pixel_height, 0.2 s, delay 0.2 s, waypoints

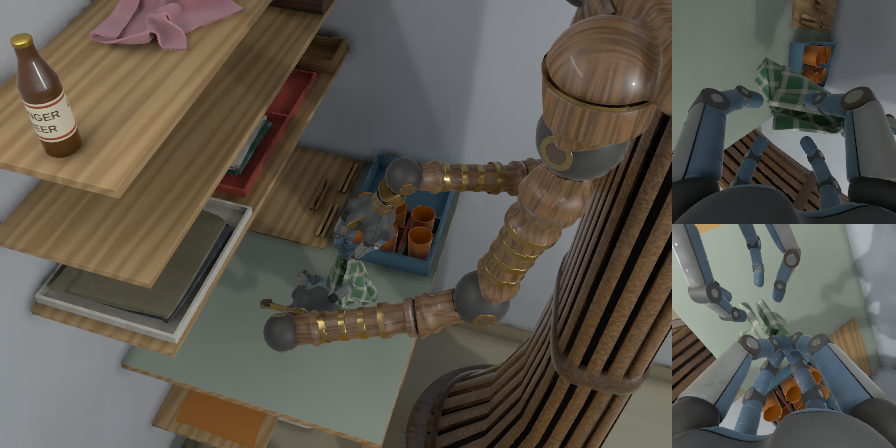R 10 1303 1113, -43 90 3, 2 -2 100, 2, tips 0 -11 180, 9 -1 176, 3 11 180, -14 2 180. L -32 1387 1024, 34 59 73, -55 -50 67, 84, tips 0 52 179, 52 0 179, 0 -52 179, -52 0 179. Base. Camera 1594, -1 74 68, 100 2 0

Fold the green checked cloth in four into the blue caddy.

R347249291500500500498t500525483i472501479m497465475r534498475 L335296190502503503499t500500500i500500500m500501500r500500500 B500500500
